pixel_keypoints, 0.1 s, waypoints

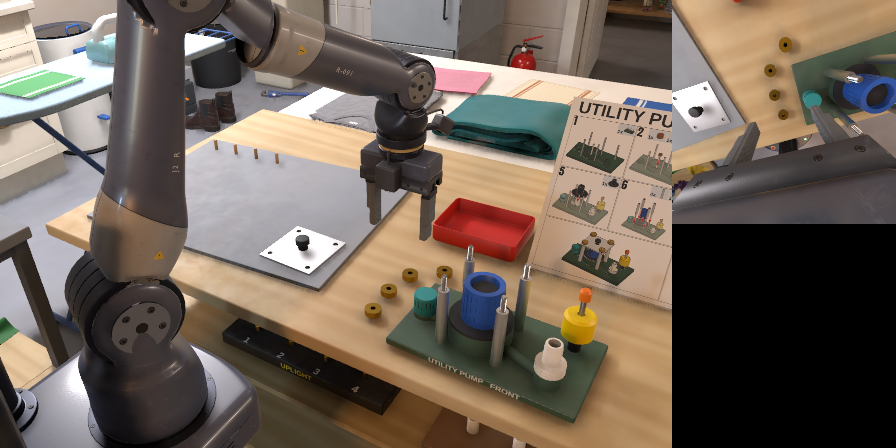R 97 -2 938, 4 85 53, 82 27 -50, 76. Base. Camera 651, -4 -85 -53

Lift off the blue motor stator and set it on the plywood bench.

R583391475553489476610514475 B500500500
